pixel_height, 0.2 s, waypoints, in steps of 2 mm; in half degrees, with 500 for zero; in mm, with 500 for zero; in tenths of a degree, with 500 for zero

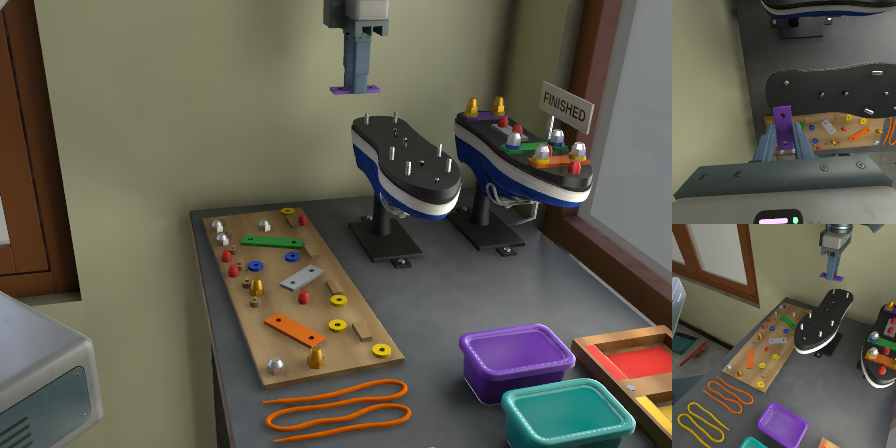R 35 239 937, 0 100 0, 30 0 -95, 23. Base. Camera 1229, 1 44 90, 100 -3 0

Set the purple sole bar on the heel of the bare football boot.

R375077498501503499477 B500500500
